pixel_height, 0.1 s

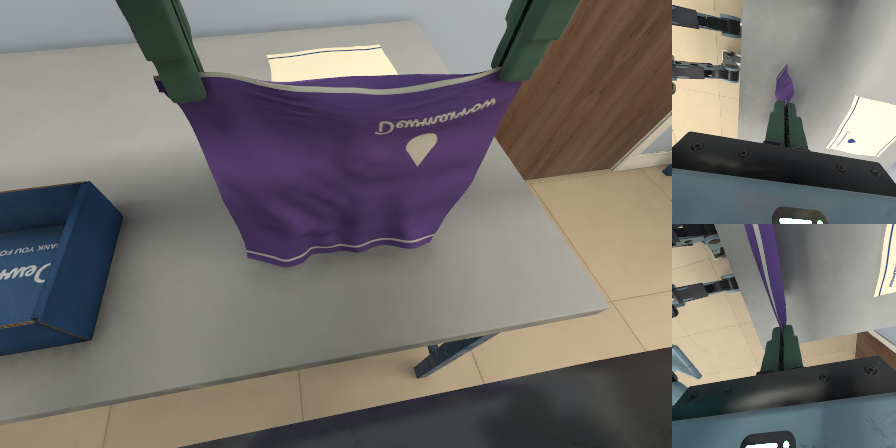R 125 112 214, -1 100 0, -18 0 98, 2. L -95 107 183, 1 100 0, -17 1 99, 3. Base. Head -10 56. Camera 363, 0 83 56, 100 0 0

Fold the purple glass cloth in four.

R516056251500500500498 L182074256500500500497 B500500500
